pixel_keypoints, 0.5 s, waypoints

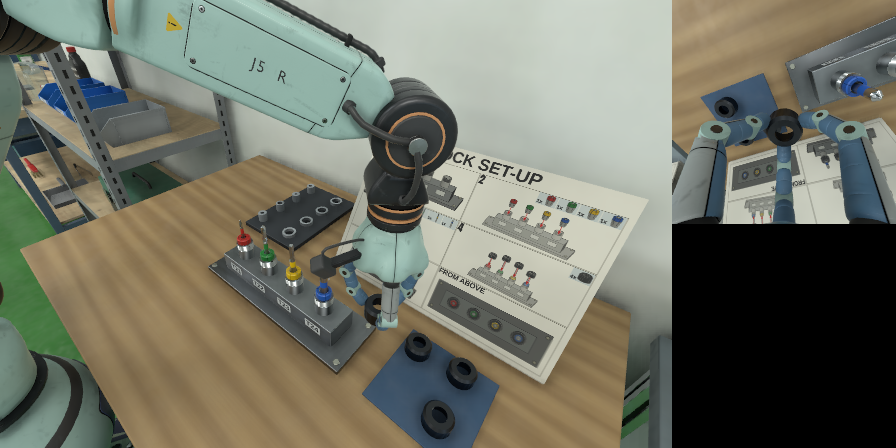R 62 113 435, -1 80 59, 2 -59 80, 36, tips 0 -26 146, 24 13 146, -21 12 146. Base. Camera 481, 1 -80 -59

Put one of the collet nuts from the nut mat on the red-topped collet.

R482426577489545587476522544t500513495i483489492m515491492 B500500500
